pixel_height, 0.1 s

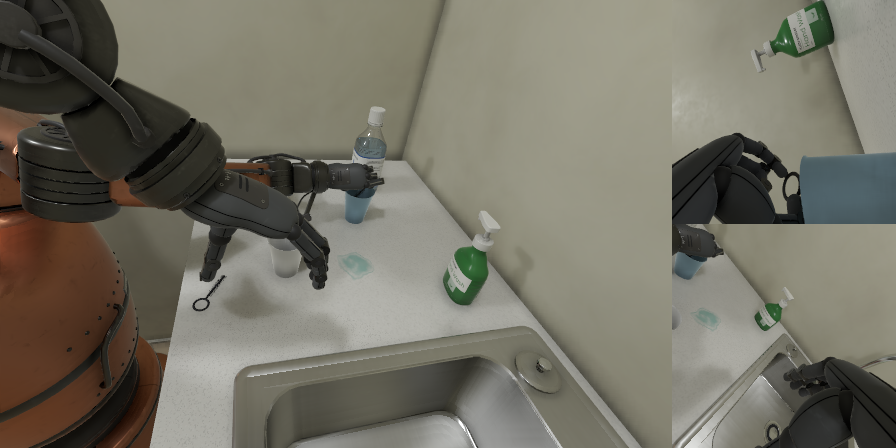R -43 227 212, 0 100 0, 98 0 22, 81, tips 13 -10 103, 18 89 104, 3 90 105, -11 90 102. L 121 339 603, 63 34 70, -76 46 46, 12, tips 14 -21 91, 15 -55 92, 5 -37 54, -8 -35 48. Camera 443, 8 61 79, 99 -12 0

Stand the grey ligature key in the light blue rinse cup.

R262267216 L370181104500500500488t500499498i501505497m500500500r500499500
